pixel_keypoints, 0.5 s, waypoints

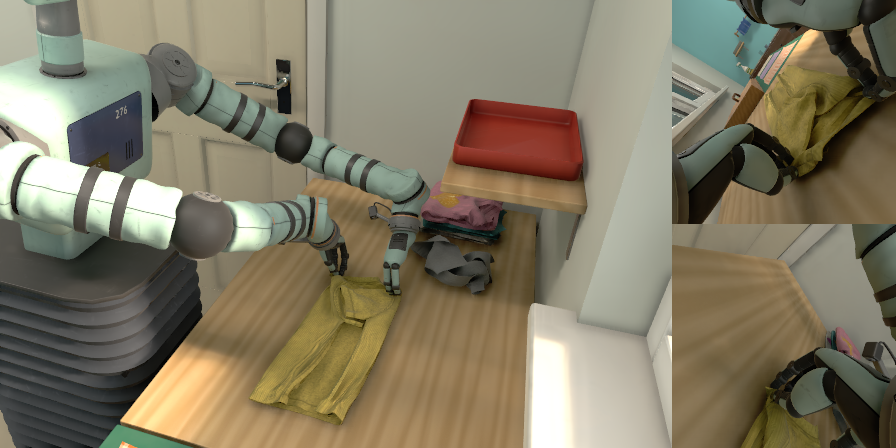R 1 102 1187, 13 90 42, 40 -43 81, 0, tips 12 38 102, 21 47 105, 3 44 103. L 120 130 1144, 8 91 40, 30 -40 86, 0, tips 15 -36 102, 19 -49 105, 3 -47 104. Base. Camera 723, 2 -85 -52

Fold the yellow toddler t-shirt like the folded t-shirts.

R490473481496556481500549481t501502499i497493498m500501501 L555493482559572481556580481t500485494i498513495m500504498 B500500500
